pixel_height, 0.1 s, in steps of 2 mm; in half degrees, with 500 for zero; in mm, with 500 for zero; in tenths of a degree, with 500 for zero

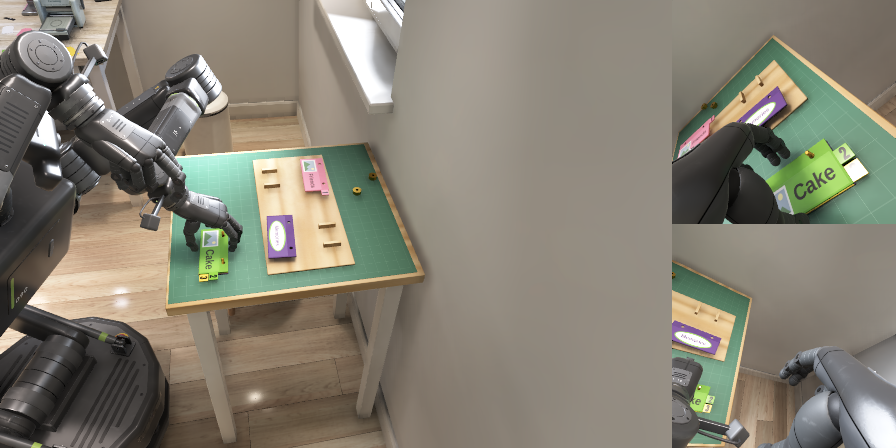R -268 500 575, 0 100 0, 99 0 -17, 74, tips 15 2 124, 23 92 126, 7 91 125, -10 41 66, -21 39 60. L -221 756 690, -2 100 4, -99 -1 -15, 62, tips 15 -8 125, 24 -85 125, 6 -85 125, -10 -42 58, -22 -41 53. Base. Camera 1563, 4 70 71, 100 -6 0

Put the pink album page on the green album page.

R149186532500500500501t500500500i500500500m500500500r500500500l500500500 L214234416500500500512t500507500i500494500m500494500r500500504l500500502 B500500500
